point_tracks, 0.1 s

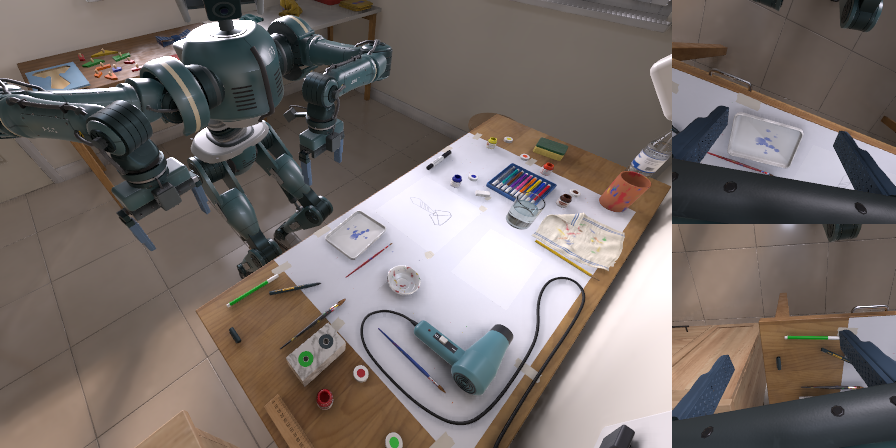R -307 1 594, 0 66 75, 63 -58 51, 110. L -33 -146 803, 0 66 75, 63 -58 51, 110. Base. Camera 674, 0 -66 -75
0: (148.4, 175.6, 0.504)
1: (145.3, 244.3, 0.561)
2: (205.2, 205.0, 0.627)
10: (320.8, 126.5, 0.713)
11: (338.0, 155.8, 0.837)
12: (305.8, 180.1, 0.770)
base: (0.000, 0.000, 0.000)

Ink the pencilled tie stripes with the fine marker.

0: (148.1, 176.6, 0.504)
1: (145.2, 245.2, 0.561)
2: (205.1, 205.7, 0.627)
10: (320.6, 127.0, 0.713)
11: (337.9, 156.2, 0.836)
12: (305.6, 180.6, 0.770)
base: (0.013, -0.016, -0.019)
